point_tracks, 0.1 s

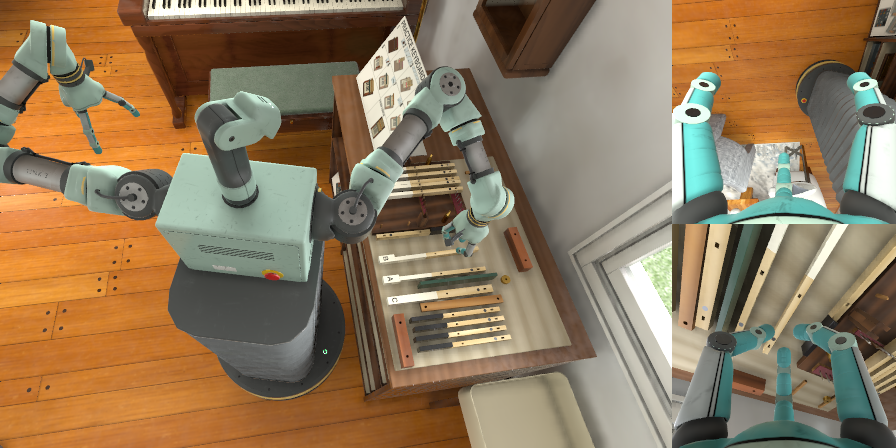R 353 55 1093, -6 47 88, -13 -88 46, 26, tips 0 -21 146, 18 11 147, -19 11 147. L -612 -262 993, -5 47 88, 83 -47 30, 142, tips 0 82 147, 71 -41 147, -71 -41 147. Base. Camera 1082, 5 -47 -88
0: (472.1, 222.5, 0.987)
1: (458.7, 249.0, 1.082)
2: (454.3, 234.7, 1.103)
3: (0.000, -0.021, 0.146)
4: (0.018, 0.011, 0.147)
5: (-0.019, 0.011, 0.147)
10: (78.2, 87.8, 0.888)
11: (133.7, 111.8, 1.017)
12: (71.5, 136.1, 0.969)
13: (0.000, 0.082, 0.147)
14: (0.071, -0.041, 0.147)
15: (-0.071, -0.041, 0.147)
base: (0.000, 0.000, 0.000)

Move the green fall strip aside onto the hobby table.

0: (478.2, 245.6, 0.971)
1: (464.3, 270.8, 1.066)
2: (459.6, 255.6, 1.088)
10: (78.4, 87.8, 0.888)
11: (133.8, 111.8, 1.017)
12: (71.6, 136.1, 0.969)
